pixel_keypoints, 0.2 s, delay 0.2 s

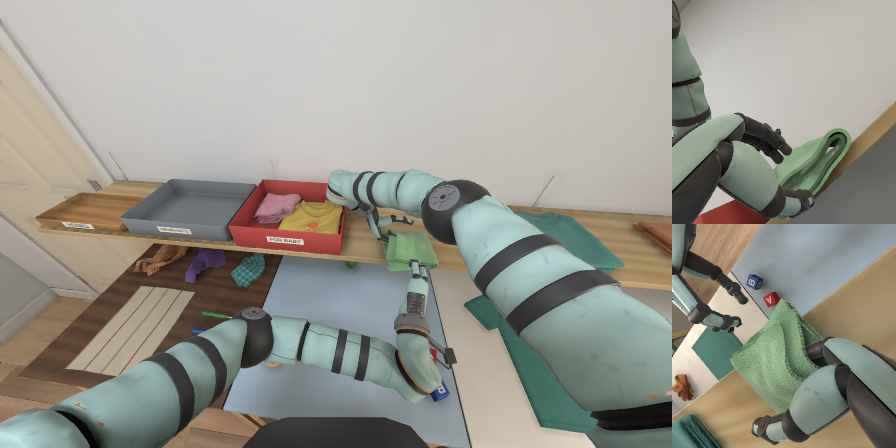R 182 20 583, 99 13 -4, -8 83 56, 48, tips 13 10 105, 18 70 105, 4 70 105. L 185 126 534, 18 -19 97, -10 97 21, 41, tips 13 -13 104, 18 -66 105, 3 -67 105. Base. Head 0 40. Camera 793, 0 -76 -65

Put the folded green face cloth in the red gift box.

R523501500572492496565527504t500500500i500500500m500500500 L591602533577587527581547526t500500500m500500500 B500500500 E500500
